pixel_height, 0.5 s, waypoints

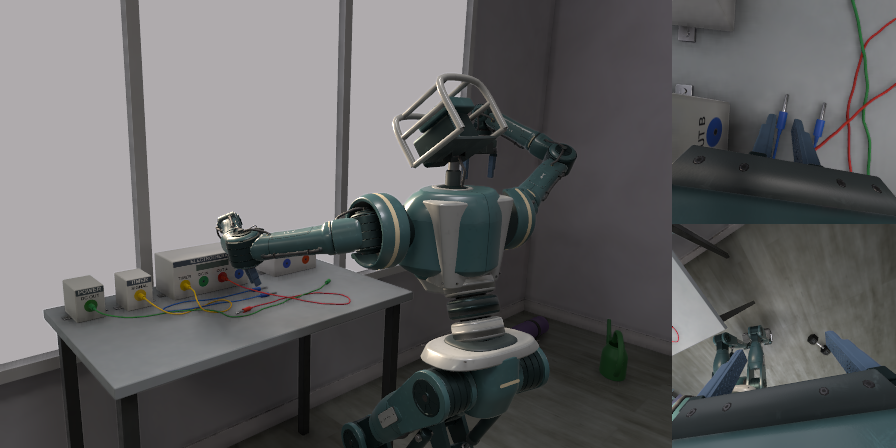R 494 197 1783, 0 100 0, 87 0 50, 110. L -245 524 1566, 32 92 22, 55 1 -83, 23. Base. Camera 562, 0 21 98, 100 -2 0

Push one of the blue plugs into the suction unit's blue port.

R477174365 L254286017499499500500 B500500500
